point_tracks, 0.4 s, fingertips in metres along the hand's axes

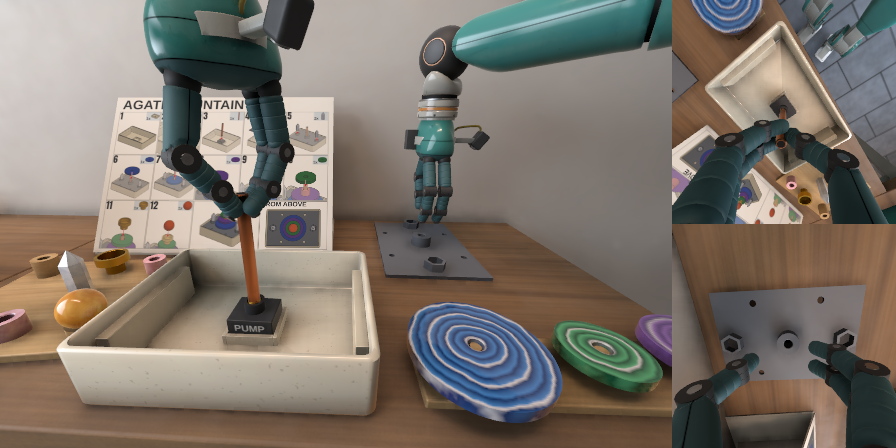R 160 -29 465, 0 93 36, -6 36 -93, 54, tips 0 -36 145, 12 35 146, -12 35 146. L -82 -22 224, 0 93 36, -66 27 -70, 0, tips 0 9 145, 12 -3 144, -12 -12 147. Base. Head -9 21. Camera 211, 0 -94 -35
0: (433.0, 136.6, 0.421)
1: (418.7, 200.9, 0.499)
2: (429.5, 213.3, 0.431)
3 thumb: (0.000, -0.036, 0.145)
4 index: (0.012, 0.035, 0.146)
5 middle: (-0.012, 0.035, 0.146)
10: (218.3, 32.2, 0.180)
11: (229.8, 200.5, 0.217)
12: (250.8, 195.8, 0.231)
13 thumb: (0.000, 0.009, 0.145)
14 index: (0.012, -0.003, 0.144)
15 middle: (-0.012, -0.012, 0.147)
base: (0.000, 0.000, 0.000)
head: (-0.149, 0.358)

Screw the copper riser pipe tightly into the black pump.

0: (433.2, 136.7, 0.421)
1: (418.9, 201.0, 0.499)
2: (429.6, 213.4, 0.430)
10: (215.9, 32.3, 0.180)
11: (226.1, 199.7, 0.219)
12: (250.0, 196.6, 0.228)
13 thumb: (0.000, 0.010, 0.146)
14 index: (0.012, -0.004, 0.144)
15 middle: (-0.012, -0.013, 0.147)
